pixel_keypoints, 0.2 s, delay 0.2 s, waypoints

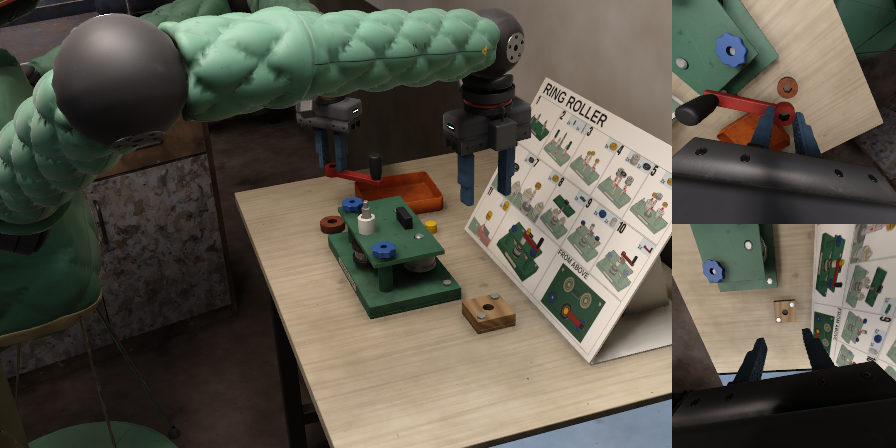R 208 -47 1114, 7 88 47, 91 -25 33, 50. L -5 -110 1441, 7 88 47, -82 -22 53, 27. Camera 700, -8 -88 -46

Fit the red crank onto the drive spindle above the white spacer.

R650327500626458500669440500 L507302426509402425516407432
